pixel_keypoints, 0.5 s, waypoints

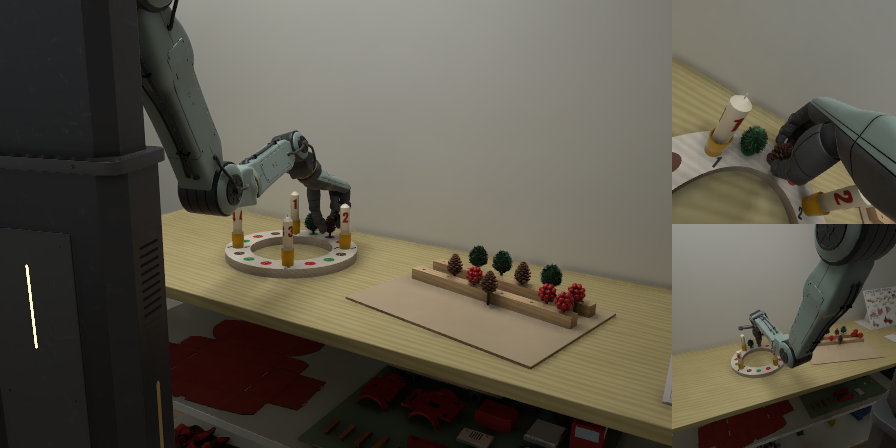R -17 -1 1699, 8 93 35, 69 -31 66, 27, tips 19 33 149, 31 79 150, 8 78 149, -13 51 68. Base. Camera 506, 1 -96 -26

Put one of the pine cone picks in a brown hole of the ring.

R488433500485505499500495502t500499500i500501500m500501500r500500500 B500500500
